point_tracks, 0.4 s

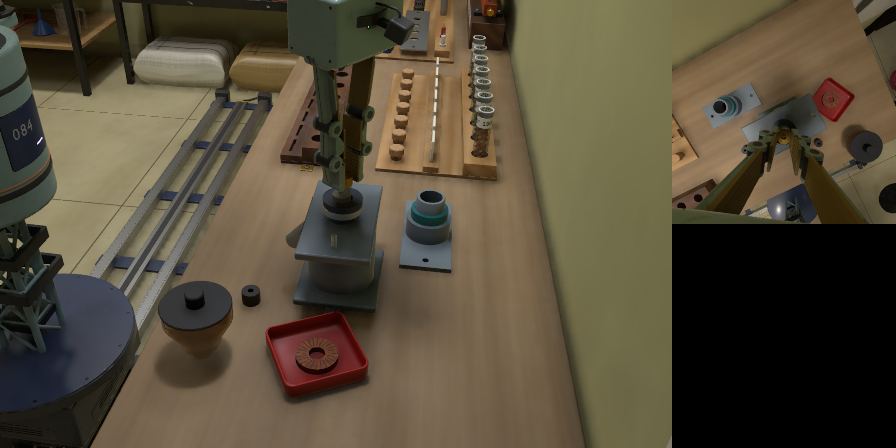R 10 -77 883, -1 82 57, -69 41 -60, 23. Camera 637, 1 -82 -57
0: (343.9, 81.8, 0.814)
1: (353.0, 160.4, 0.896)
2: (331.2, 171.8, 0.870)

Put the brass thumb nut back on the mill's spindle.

0: (343.7, 88.2, 0.819)
1: (347.1, 168.8, 0.894)
2: (336.9, 174.1, 0.882)
